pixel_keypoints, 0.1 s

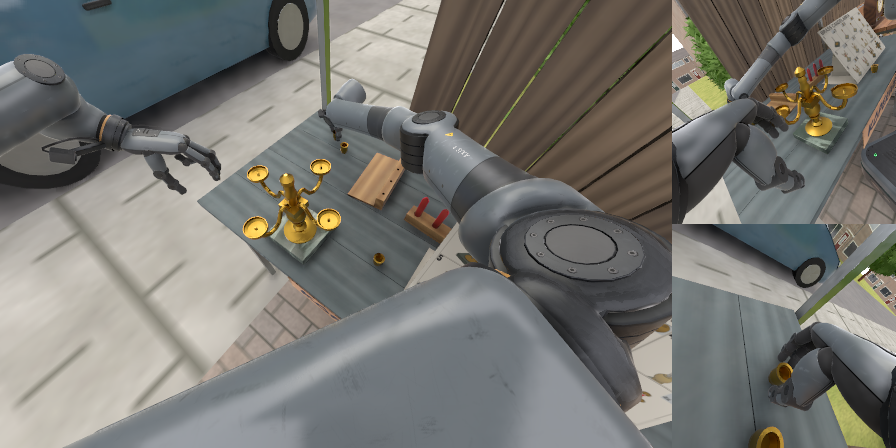R 2 -352 864, 0 51 86, -23 -84 50, 38, tips 17 20 123, 26 75 124, 6 74 124, -13 40 67. L -314 -99 508, 27 62 73, -90 43 -3, 67, tips 17 -5 124, 27 -88 125, 6 -88 125, -13 -41 67. Base. Head -23 59. Camera 591, 0 -51 -86

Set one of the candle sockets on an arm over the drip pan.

R500317500501368503498357497t500503500i500496500m500495500r500500500 L316361500343447500380421500t500500500i500500500m500500500r500500500
